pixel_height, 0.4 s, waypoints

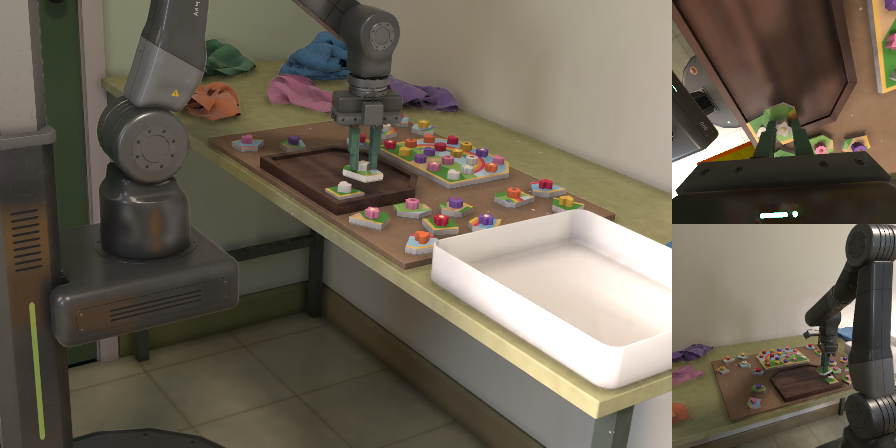R 70 551 1623, 0 100 0, 97 0 25, 22. Base. Camera 632, 2 38 92, 100 -4 0

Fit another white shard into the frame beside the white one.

R363161081500499500490 B500500500
